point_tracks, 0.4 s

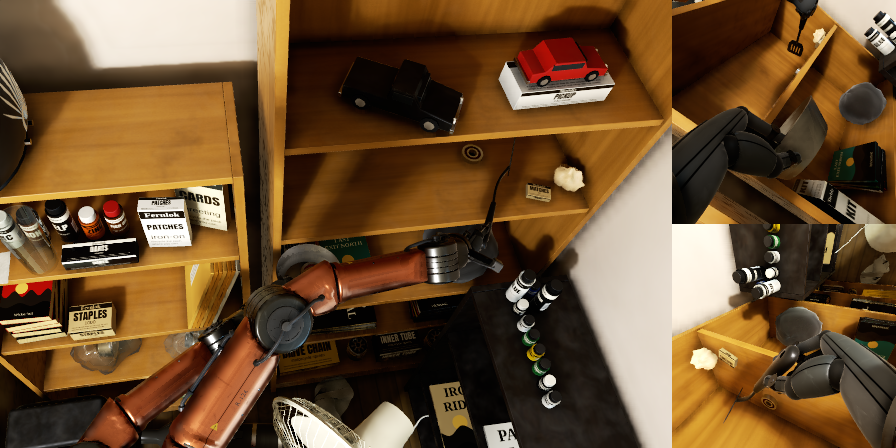R 302 10 1211, 62 -64 45, -3 56 83, 1, tips 15 32 105, 19 63 109, 6 27 73, -9 36 47. L -88 153 1249, 24 9 97, -57 82 7, 0, tips 12 -33 104, 18 -43 106, 2 -42 105, -10 -45 101. Camera 2214, 10 -52 -85
0: (452.5, 267.9, 1.157)
1: (485.1, 225.2, 1.203)
2: (482.7, 230.8, 1.220)
3: (0.015, 0.032, 0.105)
4: (0.019, 0.063, 0.109)
5: (0.006, 0.027, 0.073)
6: (-0.009, 0.036, 0.047)
10: (273.6, 297.8, 1.133)
11: (290.4, 299.9, 1.249)
12: (295.8, 292.1, 1.248)
13: (0.012, -0.033, 0.104)
14: (0.018, -0.043, 0.106)
15: (0.002, -0.042, 0.105)
16: (-0.010, -0.045, 0.101)

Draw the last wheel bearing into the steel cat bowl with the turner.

0: (453.1, 269.2, 1.158)
1: (484.6, 225.9, 1.204)
2: (482.5, 231.4, 1.221)
3: (0.017, 0.051, 0.097)
4: (0.018, 0.043, 0.105)
5: (0.006, 0.026, 0.071)
6: (-0.009, 0.036, 0.048)
10: (273.4, 297.7, 1.132)
11: (290.3, 299.5, 1.249)
12: (295.8, 291.7, 1.247)
13: (0.014, -0.065, 0.086)
14: (0.016, -0.022, 0.095)
15: (0.005, -0.032, 0.099)
16: (-0.010, -0.042, 0.099)
